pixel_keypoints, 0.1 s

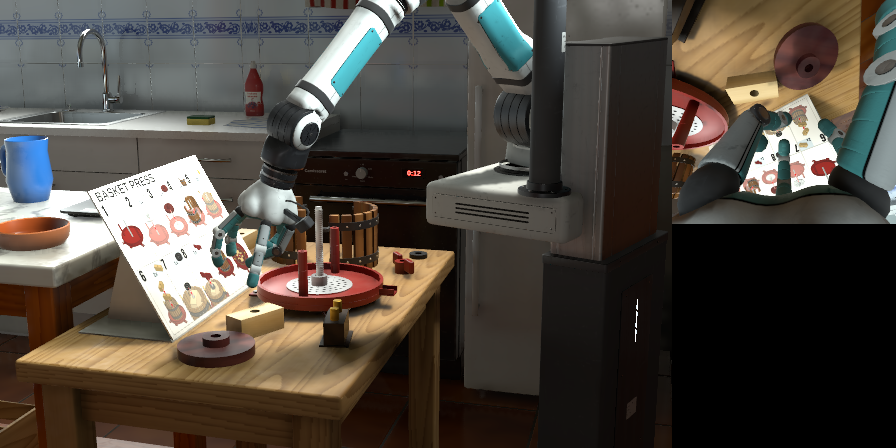R -146 68 1635, -30 91 28, -93 -35 14, 62, tips 0 3 139, 111 -36 130, 33 46 147, -33 46 147, -25 -9 108. Base. Camera 578, -2 -97 -23

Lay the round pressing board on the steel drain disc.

R429480495433589495386564493t500500500i501500499m500500500r501499500l500500500
